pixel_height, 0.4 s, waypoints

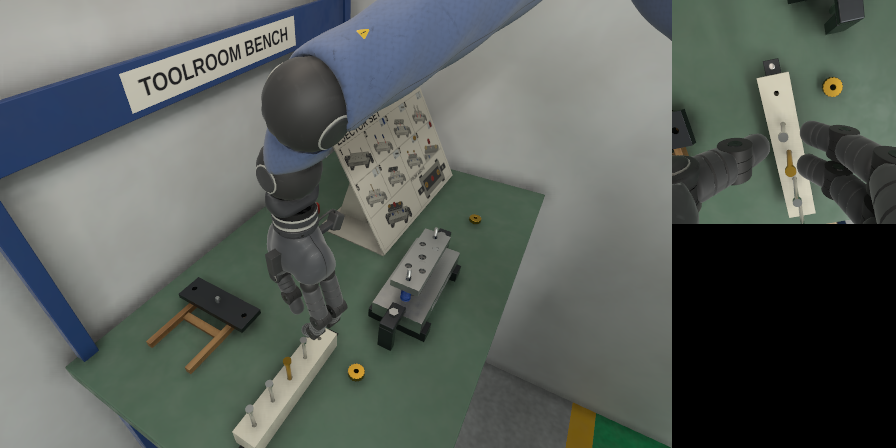R -53 506 404, 1 100 0, 69 -1 -73, 23, tips 0 -24 177, 15 23 178, -15 22 178. Base. Camera 655, -1 63 78, 100 1 0

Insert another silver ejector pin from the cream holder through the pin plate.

R306334091500500501501t500500500i500500500m500500500 B500500501
